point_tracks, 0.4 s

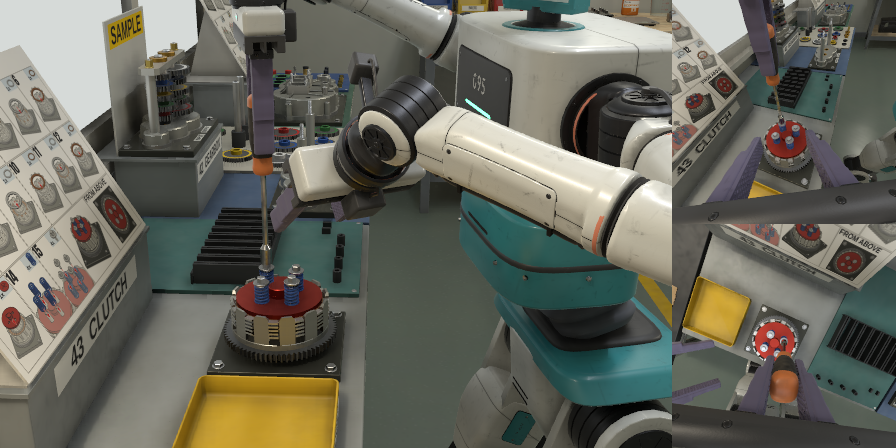R -93 -105 996, 0 93 37, -22 -36 91, 29. L -29 -11 905, -33 29 90, 91 -16 39, 65. Base. Camera 549, 0 -93 -37
0: (257.1, 42.3, 0.951)
1: (263.7, 144.4, 0.974)
2: (258.5, 134.0, 1.018)
10: (346.2, 176.6, 0.797)
11: (343.1, 207.3, 0.921)
12: (274.9, 218.8, 0.888)
base: (0.000, 0.000, 0.000)

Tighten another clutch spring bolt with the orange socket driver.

0: (257.2, 46.0, 0.953)
1: (261.4, 144.7, 0.988)
2: (260.7, 140.4, 1.007)
10: (346.1, 176.5, 0.797)
11: (343.0, 207.3, 0.921)
12: (274.8, 218.7, 0.888)
